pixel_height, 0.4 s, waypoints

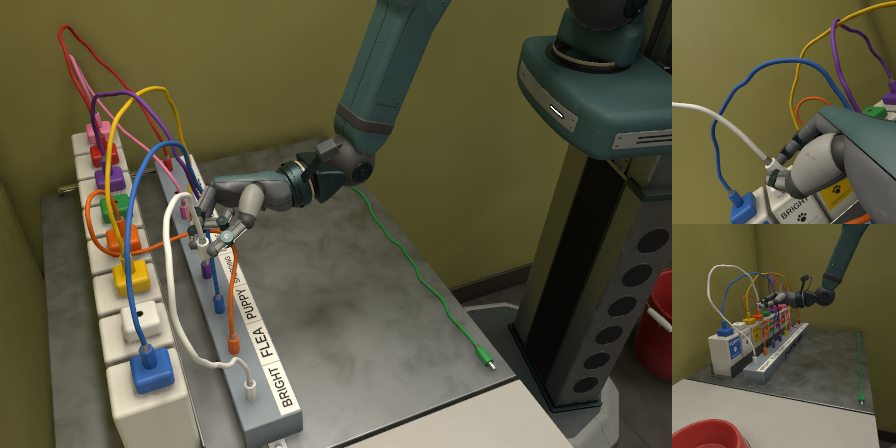R -157 483 547, -36 26 -90, -93 -12 34, 3, tips 16 33 124, 16 57 125, 7 45 62. Base. Camera 726, 1 64 77, 100 -1 0

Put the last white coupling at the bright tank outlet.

R141272232485501497497t503525490i505475488m500500500 B500500500
